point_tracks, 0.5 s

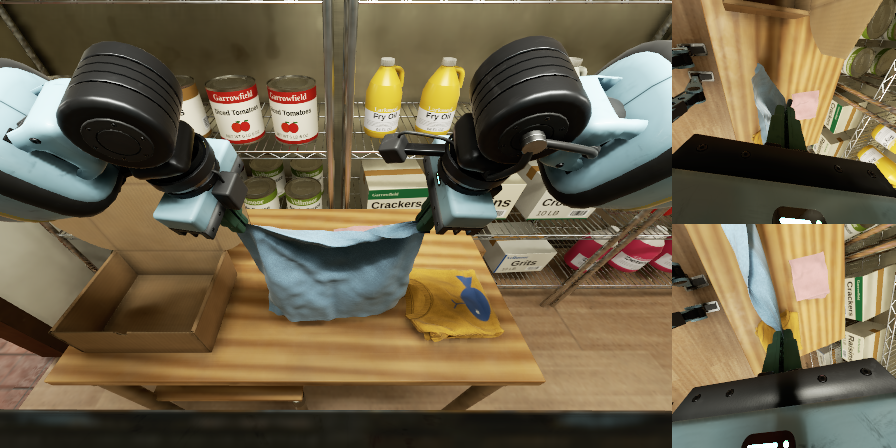R 135 -4 393, -6 44 90, 1 -90 44, 2. L -150 -2 394, 8 43 90, 17 -89 42, 2. Base. Head 0 44. Camera 1439, 0 -72 -69
0: (464.1, 171.3, 0.286)
1: (425.0, 226.8, 0.388)
2: (422.9, 213.7, 0.398)
10: (191.5, 174.4, 0.286)
11: (239.1, 215.5, 0.399)
12: (234.3, 228.5, 0.390)
base: (0.000, 0.000, 0.000)
head: (0.001, 0.768)

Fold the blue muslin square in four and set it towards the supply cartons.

0: (465.7, 176.2, 0.284)
1: (426.1, 231.1, 0.387)
2: (423.8, 216.9, 0.397)
10: (190.2, 178.8, 0.286)
11: (238.3, 218.4, 0.398)
12: (233.3, 232.0, 0.389)
head: (0.001, 0.767)
